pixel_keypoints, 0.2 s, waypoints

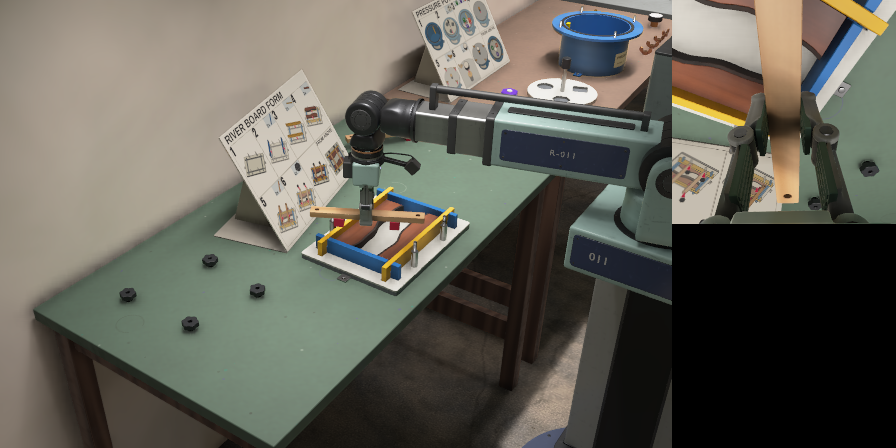R 64 -20 1676, 1 85 53, -13 53 -84, 23. Base. Camera 994, -1 -84 -54

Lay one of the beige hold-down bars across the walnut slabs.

R566375556567445547562451561 B500501500
